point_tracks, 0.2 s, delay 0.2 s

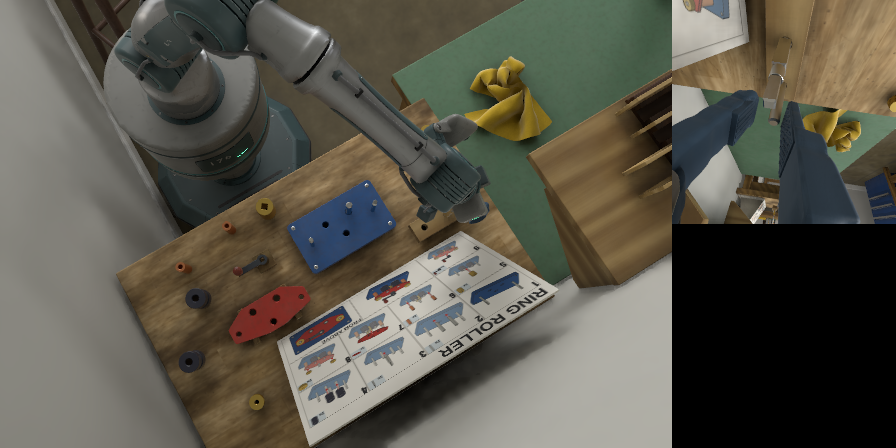R 253 -62 981, 39 2 92, -35 -92 16, 28. Camera 1033, 0 -18 -98
0: (459.3, 184.7, 0.870)
1: (475.4, 201.7, 0.977)
2: (465.4, 178.5, 0.985)

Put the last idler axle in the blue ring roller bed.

0: (460.0, 188.7, 0.892)
1: (475.7, 205.0, 0.999)
2: (465.9, 182.3, 1.007)
